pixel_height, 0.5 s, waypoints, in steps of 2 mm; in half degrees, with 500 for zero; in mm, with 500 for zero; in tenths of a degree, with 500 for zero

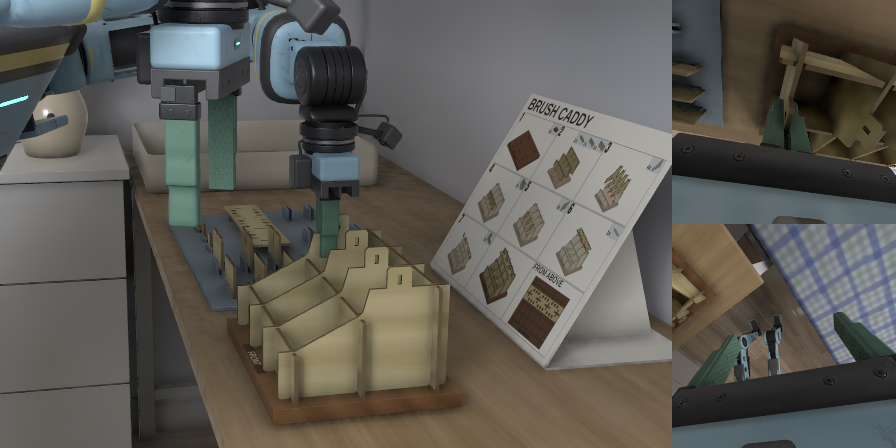R -93 158 733, 0 100 1, -10 1 -99, 110. L -5 329 1208, 0 100 0, 27 0 -96, 4. Base. Camera 1200, 0 24 97, 100 -2 0

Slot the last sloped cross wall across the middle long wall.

R204189521 L326246435500500500519 B500500500
